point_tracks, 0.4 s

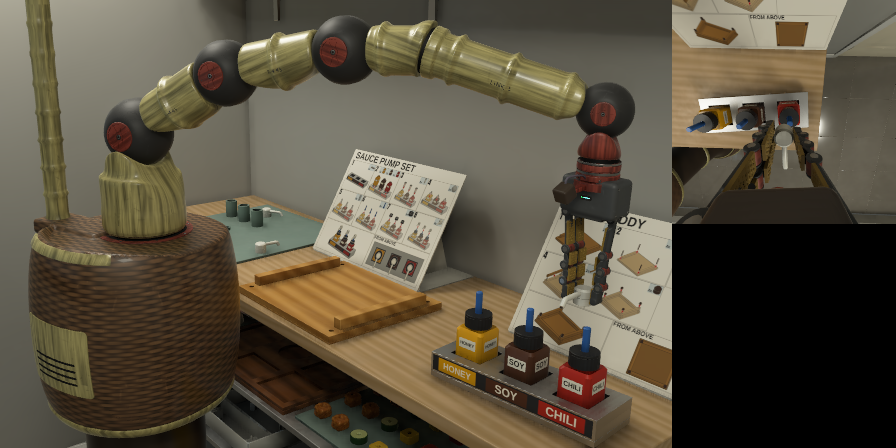R 389 100 1217, -1 96 29, 65 23 -72, 28. Base. Camera 664, 0 -96 -28
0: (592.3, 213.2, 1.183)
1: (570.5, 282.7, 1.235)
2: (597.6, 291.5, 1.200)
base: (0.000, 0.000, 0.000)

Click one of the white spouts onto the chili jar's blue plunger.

0: (598.5, 228.6, 1.180)
1: (579.6, 299.1, 1.227)
2: (601.8, 306.1, 1.200)
